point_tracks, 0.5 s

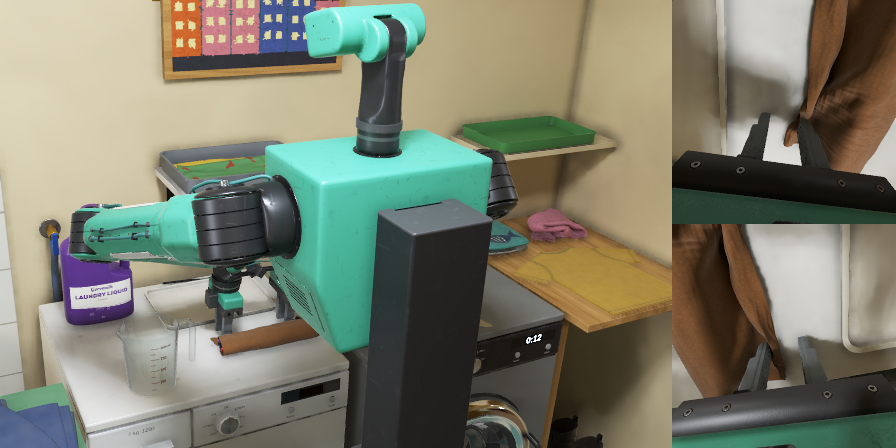R -129 234 1999, -11 90 43, -48 -42 77, 33. L -271 254 1922, -13 89 43, 46 44 -77, 33. Base. Camera 991, 5 -93 -38
0: (287.2, 275.0, 1.948)
1: (287.9, 322.5, 1.978)
2: (278.7, 311.6, 2.019)
10: (225.0, 286.4, 1.870)
11: (225.5, 335.5, 1.902)
12: (217.7, 323.4, 1.943)
base: (0.000, 0.000, 0.000)

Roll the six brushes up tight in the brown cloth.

0: (284.7, 272.3, 1.959)
1: (284.2, 318.6, 1.993)
2: (276.8, 309.8, 2.026)
10: (222.3, 283.7, 1.883)
11: (222.1, 331.5, 1.918)
12: (215.9, 321.8, 1.951)
